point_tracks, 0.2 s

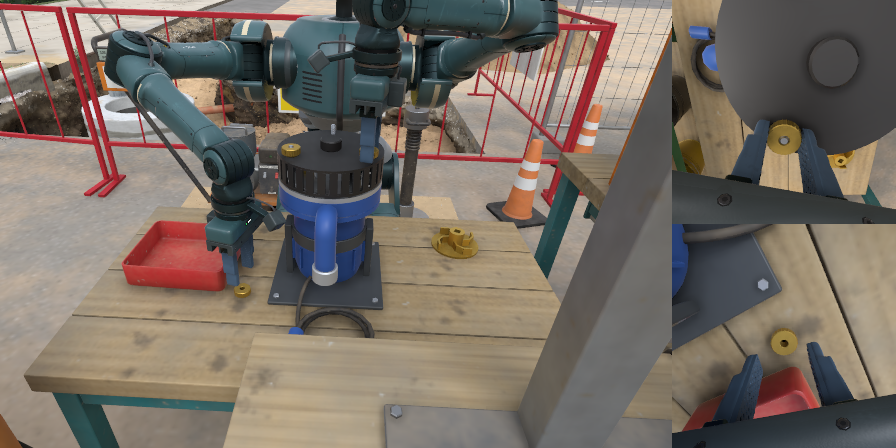R -171 82 766, -4 84 53, -30 50 -81, 44. L 53 -117 680, -3 85 53, 28 -50 82, 29. Base. Camera 1260, 3 -85 -53
0: (233.4, 211.0, 0.702)
1: (247.7, 258.4, 0.792)
2: (230.6, 279.4, 0.740)
10: (374.6, 71.1, 0.616)
11: (371.8, 143.8, 0.700)
12: (365.2, 154.9, 0.660)
base: (0.000, 0.000, 0.000)

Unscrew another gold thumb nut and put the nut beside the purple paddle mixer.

0: (233.0, 211.0, 0.702)
1: (247.4, 258.4, 0.792)
2: (230.3, 279.4, 0.740)
10: (373.2, 71.3, 0.616)
11: (365.3, 146.9, 0.688)
12: (369.2, 151.7, 0.672)
